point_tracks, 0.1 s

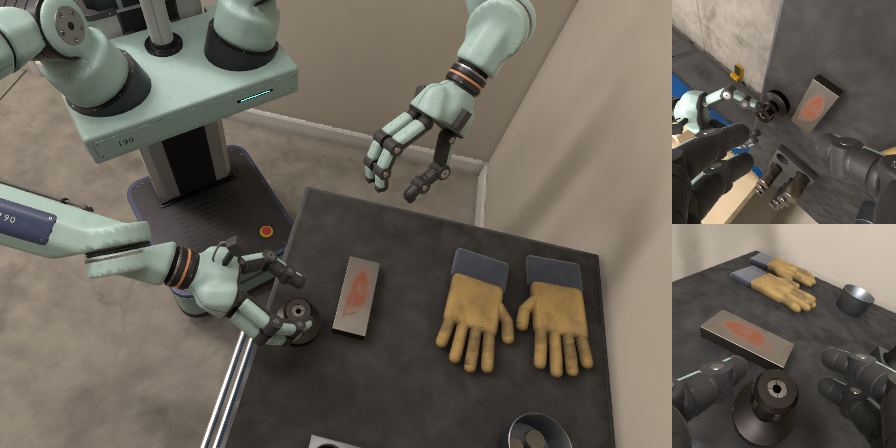R -65 128 758, 82 34 46, 11 70 -71, 67, tips 0 -45 176, 15 44 178, -15 44 178. L 101 -67 769, -52 81 28, 73 25 63, 60, tips 0 42 177, 15 -41 178, -15 -41 178. Camera 816, 8 -53 -85
0: (226.5, 280.9, 0.703)
1: (293.8, 280.4, 0.789)
2: (296.3, 324.1, 0.727)
3: (0.000, -0.045, 0.176)
4: (0.015, 0.044, 0.178)
5: (-0.015, 0.044, 0.178)
10: (438.1, 119.2, 0.735)
11: (411.4, 189.4, 0.795)
12: (379.9, 174.8, 0.744)
13: (0.000, 0.042, 0.177)
14: (0.015, -0.041, 0.178)
15: (-0.015, -0.041, 0.178)

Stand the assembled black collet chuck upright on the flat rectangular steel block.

0: (227.2, 285.1, 0.716)
1: (293.4, 284.1, 0.801)
2: (295.8, 327.7, 0.739)
10: (438.1, 119.3, 0.735)
11: (411.5, 189.5, 0.795)
12: (379.9, 174.9, 0.744)
